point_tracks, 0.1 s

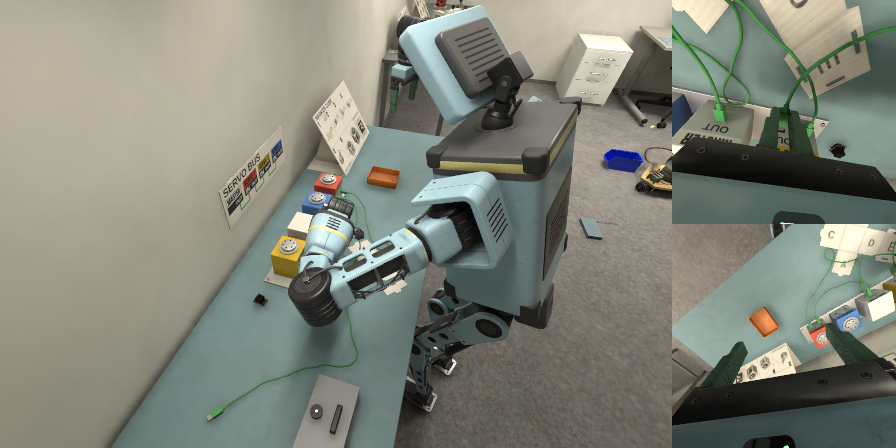R 217 -397 1111, 0 73 69, -62 54 -57, 110. L -43 100 1109, -25 66 71, -29 65 -70, 14. Base. Camera 914, 0 -73 -69
0: (407.2, 62.2, 1.028)
1: (411.5, 94.4, 1.148)
2: (391.3, 107.9, 1.074)
10: (330.6, 230.1, 1.023)
11: (320.1, 257.5, 1.097)
12: (323.5, 250.0, 1.121)
base: (0.000, 0.000, 0.000)

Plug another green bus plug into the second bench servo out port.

0: (407.3, 62.0, 1.028)
1: (411.6, 94.3, 1.147)
2: (391.4, 107.7, 1.073)
10: (329.7, 233.4, 1.035)
11: (320.1, 258.6, 1.114)
12: (322.1, 254.2, 1.128)
